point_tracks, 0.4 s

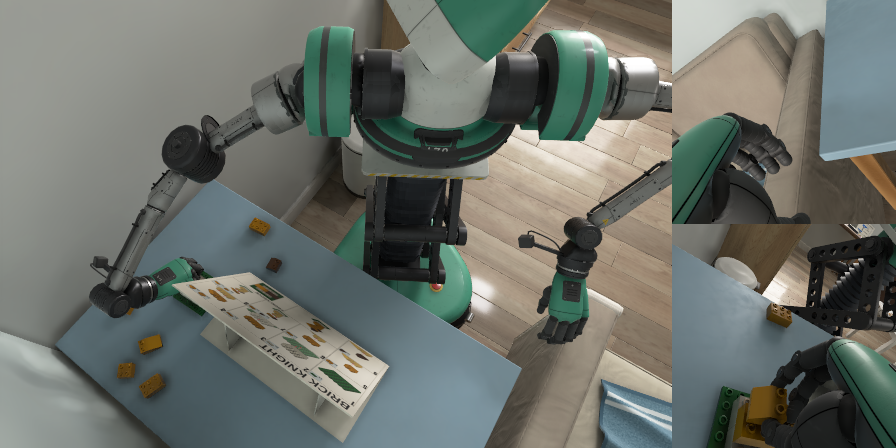R -356 135 1064, 11 34 93, 72 -68 16, 13, tips 18 31 123, 25 71 126, 5 48 115, -10 43 56, -22 42 51. L 453 214 960, -1 60 80, 16 -79 59, 46, tips 15 -17 124, 21 -77 125, 4 -78 125, -12 -78 122, -27 -80 109. Base. Camera 1782, -4 -46 -89
0: (164.8, 266.5, 0.952)
1: (183.1, 283.4, 1.061)
2: (193.7, 273.9, 1.067)
3: (0.018, 0.031, 0.123)
4: (0.025, 0.071, 0.126)
5: (0.005, 0.048, 0.115)
6: (-0.010, 0.043, 0.056)
7: (-0.022, 0.042, 0.051)
10: (565.2, 295.3, 0.864)
11: (540.2, 307.5, 0.979)
12: (543.7, 335.1, 0.940)
13: (0.015, -0.017, 0.124)
14: (0.021, -0.077, 0.125)
15: (0.004, -0.078, 0.125)
16: (-0.012, -0.078, 0.122)
17: (-0.027, -0.080, 0.109)
base: (0.000, 0.000, 0.000)

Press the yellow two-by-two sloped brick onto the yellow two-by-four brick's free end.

0: (164.4, 266.0, 0.950)
1: (184.8, 281.2, 1.060)
2: (191.3, 275.3, 1.064)
3: (0.018, 0.057, 0.113)
4: (0.022, 0.050, 0.120)
5: (0.005, 0.050, 0.121)
7: (-0.021, 0.042, 0.051)
10: (563.8, 296.4, 0.862)
11: (539.0, 308.2, 0.978)
12: (542.5, 336.1, 0.939)
13: (0.015, -0.016, 0.124)
14: (0.021, -0.078, 0.125)
base: (0.000, 0.000, 0.001)
